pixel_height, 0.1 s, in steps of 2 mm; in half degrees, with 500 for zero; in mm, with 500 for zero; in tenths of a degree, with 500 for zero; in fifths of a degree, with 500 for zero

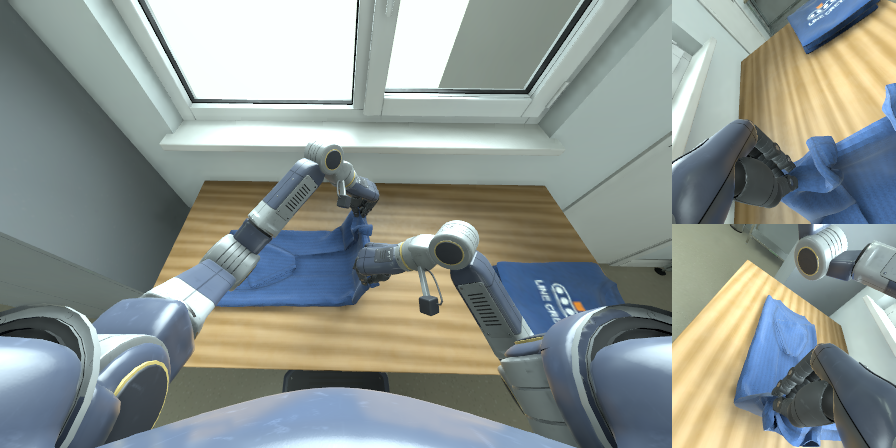R 78 537 194, -4 100 0, -97 -4 22, 0, tips 13 40 125, 21 51 126, 1 51 125, -13 47 122, -28 49 109. L 73 537 401, -7 100 0, -98 -7 -18, 1, tips 16 -36 125, 21 -53 126, 1 -52 125, -12 -47 122, -28 -49 109. Base. Head 0 56. Camera 1519, 0 83 56, 100 0 0

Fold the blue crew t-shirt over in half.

R355278493501499503501t507538479i498477489m503490494r500501500l500501500 L350211492500501502499t505461480i498524489m503510494r500500500l500500500
